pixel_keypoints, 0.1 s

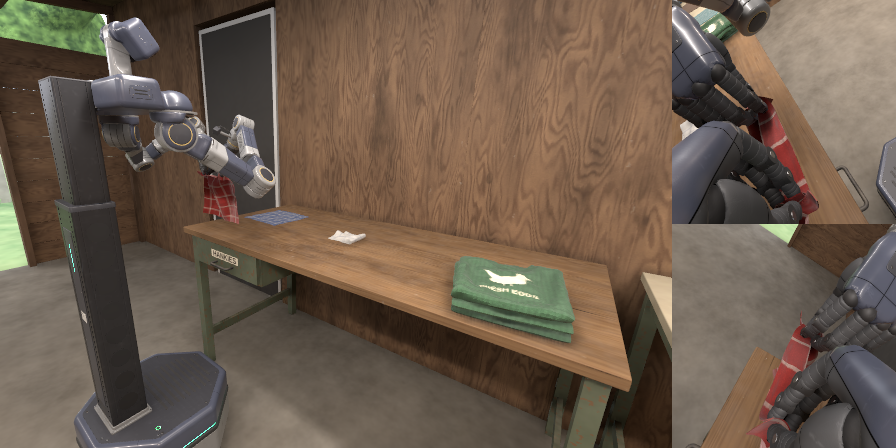R -494 -214 1362, -11 98 15, -79 -18 59, 0, tips 16 43 122, 21 56 125, 4 55 125, -12 52 122, -27 54 109. L -604 -239 1444, -11 98 15, -79 -18 59, 0, tips 16 -42 123, 21 -57 125, 4 -57 124, -12 -53 121, -27 -55 109. Base. Camera 1243, 2 -96 -26

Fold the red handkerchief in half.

R387382500t501505498i499496499m500499500r500500500l500500500 L369381500t500494498i500504499m500501500r500500500l500500500 B500500500
